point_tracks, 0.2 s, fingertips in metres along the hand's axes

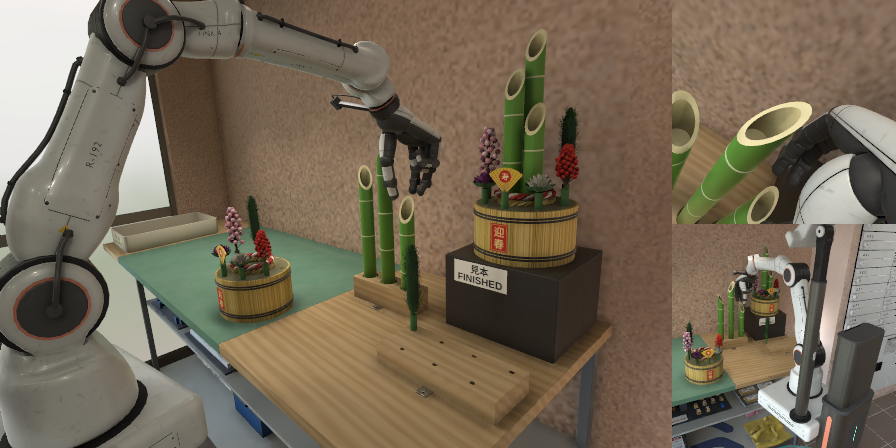R 164 -83 943, 6 97 24, 79 -19 58, 54, tips 22 29 177, 34 104 178, 9 104 178, -14 57 93, -30 55 84. Base. Camera 461, -7 -97 -23
0: (403.6, 135.6, 0.915)
1: (393.6, 190.1, 0.922)
2: (415.4, 185.6, 0.965)
3 thumb: (0.022, 0.029, 0.177)
4 index: (0.034, 0.104, 0.178)
5 middle: (0.009, 0.104, 0.178)
6 ring: (-0.014, 0.057, 0.093)
7 little: (-0.030, 0.055, 0.084)
base: (0.000, 0.000, 0.000)

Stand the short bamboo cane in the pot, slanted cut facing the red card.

0: (404.0, 147.0, 0.920)
1: (394.0, 201.1, 0.928)
2: (415.6, 196.2, 0.970)
